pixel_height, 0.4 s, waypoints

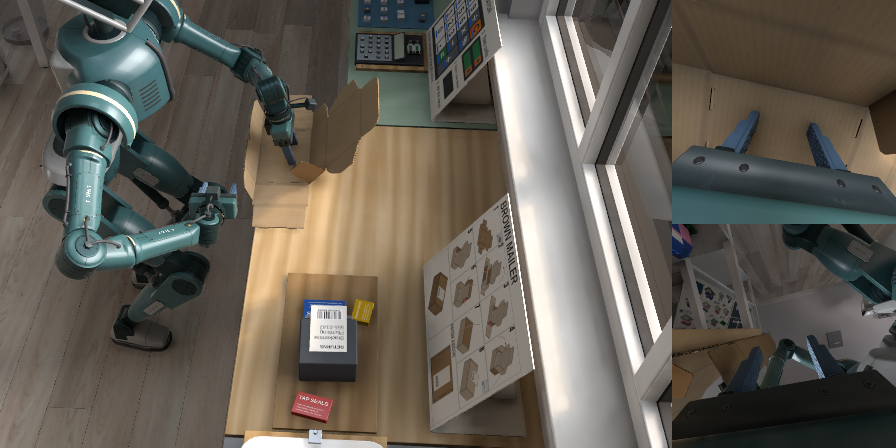R -271 1390 1324, 2 33 94, -100 0 2, 62. L -93 1400 1475, 23 97 -1, -3 0 -100, 67. Base. Camera 1417, 1 75 66, 100 -2 0

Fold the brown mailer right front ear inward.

R248182027500500500493 L292153004501501500500 B500500500
